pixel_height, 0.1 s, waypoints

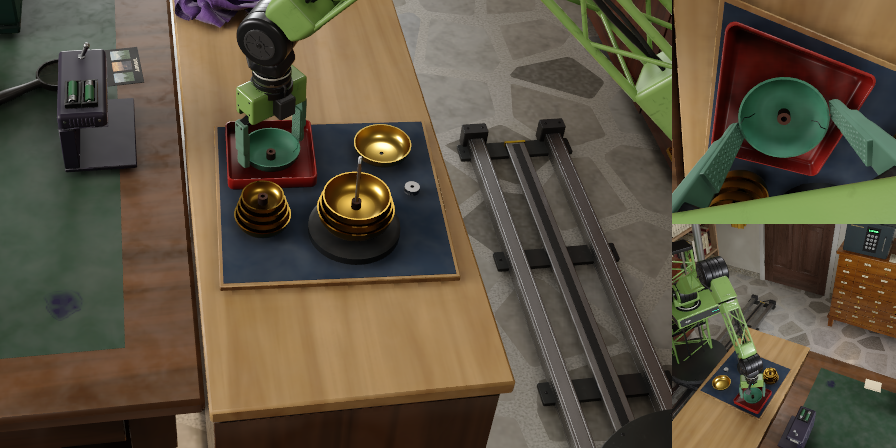R -47 1285 1426, 0 100 0, 78 0 63, 104. Camera 1332, 4 72 70, 100 -5 0

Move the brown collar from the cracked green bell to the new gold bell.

R270142052500499500500
